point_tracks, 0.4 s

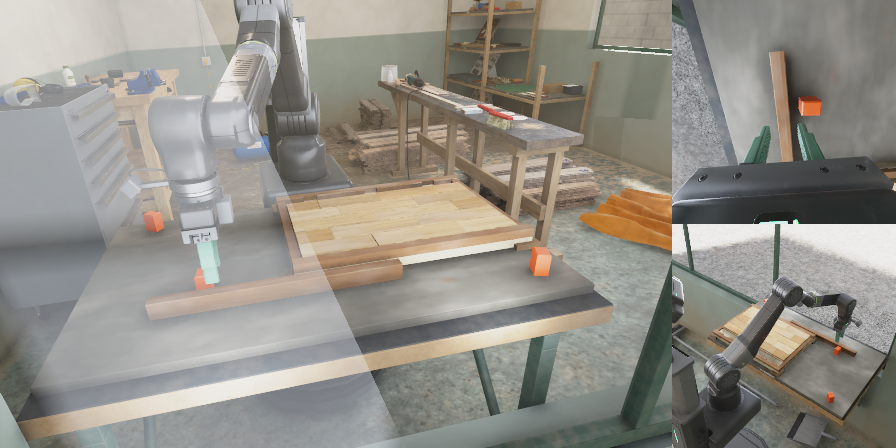R -195 68 675, 5 90 43, -21 -41 89, 38. Base. Camera 1226, -5 -90 -43
0: (196.7, 195.4, 0.623)
1: (210.1, 276.1, 0.649)
2: (211.8, 257.3, 0.701)
base: (0.000, 0.000, 0.000)

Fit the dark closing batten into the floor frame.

0: (252.7, 196.7, 0.642)
1: (263.5, 275.2, 0.668)
2: (261.3, 256.9, 0.720)
